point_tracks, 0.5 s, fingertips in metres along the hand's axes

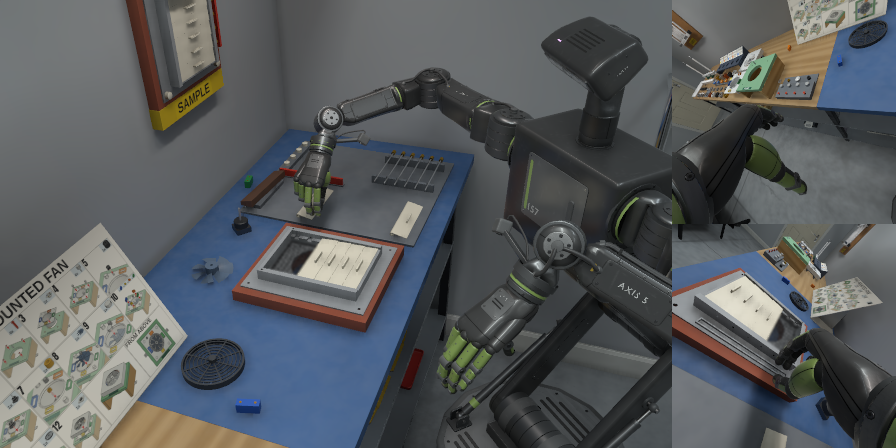R -47 -38 1574, -3 89 46, -35 42 -84, 13, tips 15 33 124, 24 61 125, 6 61 125, -10 40 66, -21 39 59. L 212 208 948, 4 83 56, 91 -26 32, 96, tips 15 12 123, 21 -106 124, 4 -106 125, -13 -107 122, -28 -104 102. Base. Camera 1744, -3 -83 -56
0: (317.1, 163.2, 1.519)
1: (318.7, 205.1, 1.588)
2: (313.8, 210.5, 1.560)
3 thumb: (0.015, 0.033, 0.124)
4 index: (0.024, 0.061, 0.125)
5 middle: (0.006, 0.061, 0.125)
6 ring: (-0.010, 0.040, 0.066)
7 little: (-0.021, 0.039, 0.059)
10: (483.5, 300.6, 0.880)
11: (507.6, 348.5, 0.966)
12: (442.8, 373.5, 0.929)
13 thumb: (0.015, 0.012, 0.123)
14 index: (0.021, -0.106, 0.124)
15 middle: (0.004, -0.106, 0.125)
16 ring: (-0.013, -0.107, 0.122)
17 little: (-0.028, -0.104, 0.102)
base: (0.000, 0.000, 0.000)

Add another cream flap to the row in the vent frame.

0: (320.6, 154.2, 1.565)
1: (321.5, 195.6, 1.633)
2: (310.8, 198.1, 1.615)
4 index: (0.024, 0.062, 0.125)
10: (483.8, 300.3, 0.880)
11: (507.8, 348.3, 0.966)
12: (443.0, 373.3, 0.929)
